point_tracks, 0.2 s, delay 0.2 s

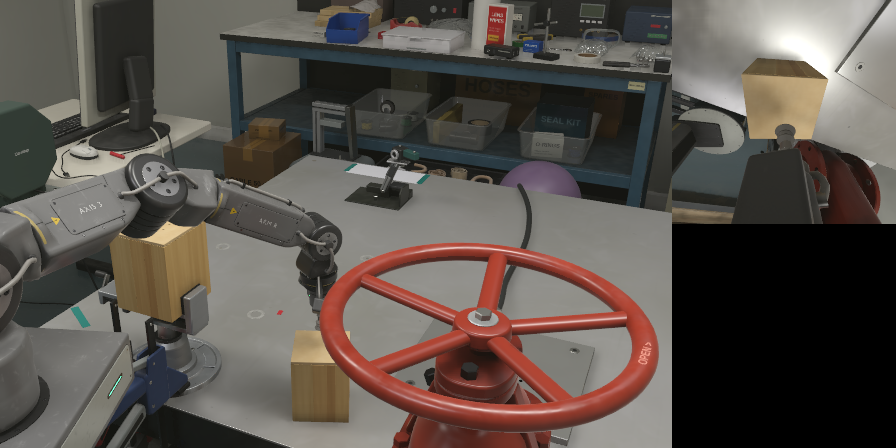R -28 199 1427, 3 89 45, 96 -15 23, 40. Base. Camera 953, 0 -91 -41
0: (317.6, 272.4, 1.373)
1: (305.2, 329.2, 1.420)
2: (335.4, 323.5, 1.434)
base: (0.000, 0.000, 0.000)

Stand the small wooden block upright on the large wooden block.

0: (317.6, 284.9, 1.381)
1: (315.3, 338.6, 1.434)
2: (325.3, 336.7, 1.438)
